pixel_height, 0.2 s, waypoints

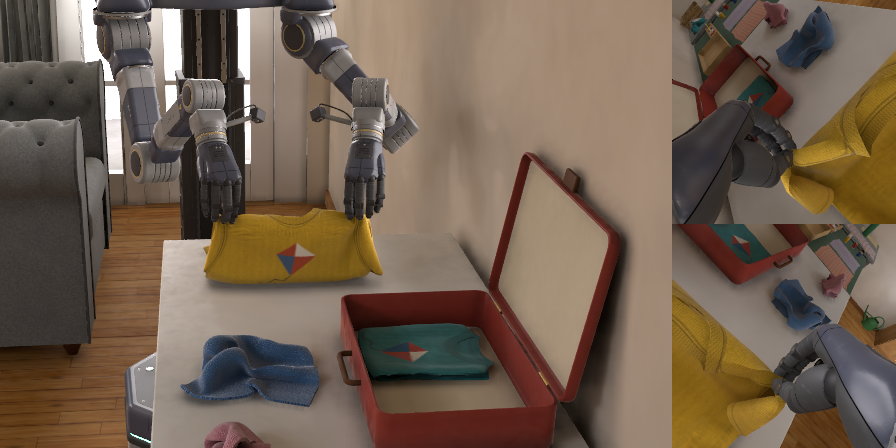R -193 698 1902, 0 100 1, 36 1 -93, 0, tips 16 43 123, 19 57 126, 5 55 124, -12 50 122, -27 52 109. L 51 698 1935, 0 100 0, 10 0 99, 0, tips 16 -49 120, 23 -58 125, 5 -56 124, -12 -53 122, -28 -54 109. Base. Camera 858, 1 35 94, 100 -2 0

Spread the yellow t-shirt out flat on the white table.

R227227141499501500500t504531483i501477490m500491496r500500500l500500500 L355223141500499500500t503478486i497518492m500508497r500499500l500500500
